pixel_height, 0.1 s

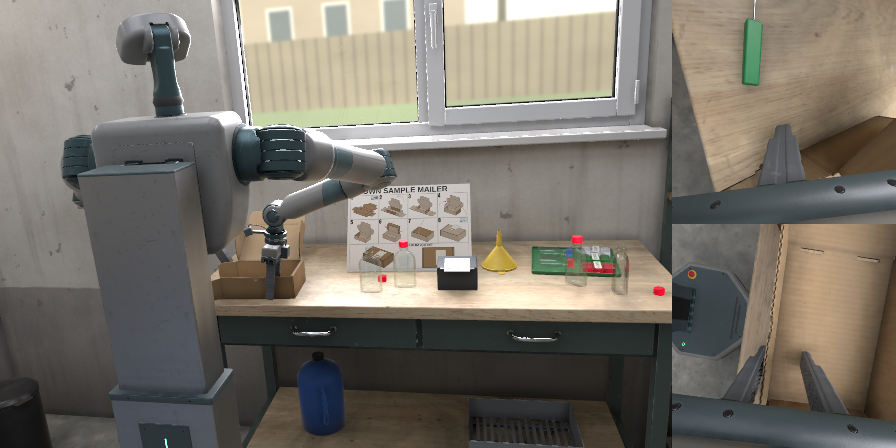R -253 674 1706, -15 99 2, 17 1 98, 49. L -409 669 1918, 49 87 -9, 85 -50 -15, 0. Base. Camera 690, -2 26 96, 100 8 0

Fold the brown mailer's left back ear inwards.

R272295004498500501501 L227273021503499507500 B500500500
